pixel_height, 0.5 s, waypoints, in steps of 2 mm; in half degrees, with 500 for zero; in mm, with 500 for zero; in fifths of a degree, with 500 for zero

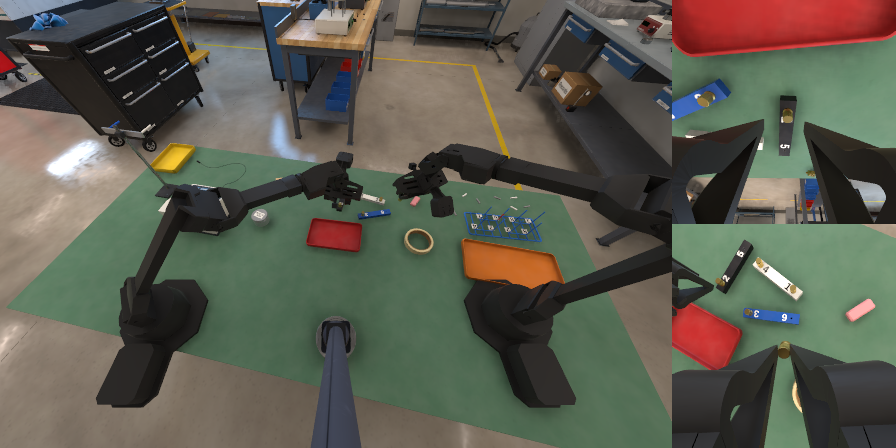R 204 510 457, -22 94 25, 92 12 37, 11. L 15 594 517, 10 94 34, -96 0 28, 36. Head 0 55. Camera 1508, 0 82 57, 100 0 0

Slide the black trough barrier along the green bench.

R402196499500500500495 L338205433499499500499
